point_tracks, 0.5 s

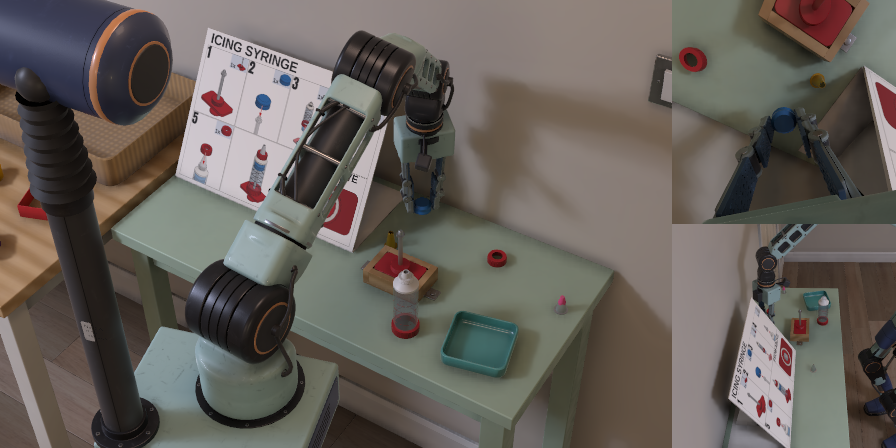R 156 -46 2032, 3 69 72, -98 16 -11, 33. Base. Camera 2191, -3 -74 -67
0: (422.7, 149.0, 1.945)
1: (435.4, 195.3, 2.034)
2: (407.0, 200.0, 2.029)
base: (0.000, 0.000, 0.000)

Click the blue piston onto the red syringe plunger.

0: (405.0, 142.2, 1.810)
1: (409.0, 194.1, 1.898)
2: (397.6, 196.0, 1.895)
